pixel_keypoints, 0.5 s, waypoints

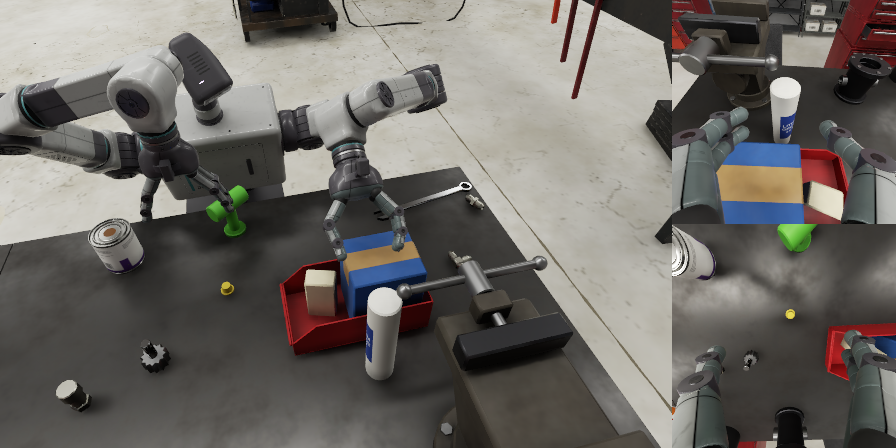R -275 -28 780, 3 70 71, 97 -18 13, 126, tips 0 -75 146, 12 74 147, -12 74 147. L 56 38 703, 20 96 -21, -98 18 -13, 79, tips 0 49 146, 12 -47 147, -12 -48 147. Camera 1674, -3 -70 -71

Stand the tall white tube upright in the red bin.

R332397500312486500392466500 L526492478515604478569588477t500497500i500503500m500503500
